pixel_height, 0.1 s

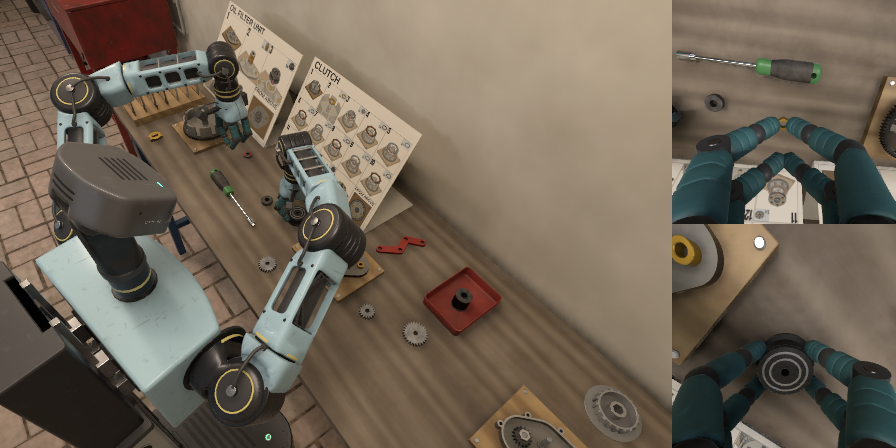R -59 825 730, 1 100 0, -99 1 14, 32, tips 19 -23 132, 19 26 132, -19 25 132, -19 -24 132. L -231 710 880, 0 100 0, -68 0 73, 4, tips 18 9 131, 19 -11 131, -19 -5 130, -19 5 130. Base. Camera 850, 4 76 65, 100 -5 0

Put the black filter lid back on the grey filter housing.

R297205054500500500483t500510496i500482494m500482494r500518493 L235139141500500500497t500486494i498522488m500519489r500480488 B500500500
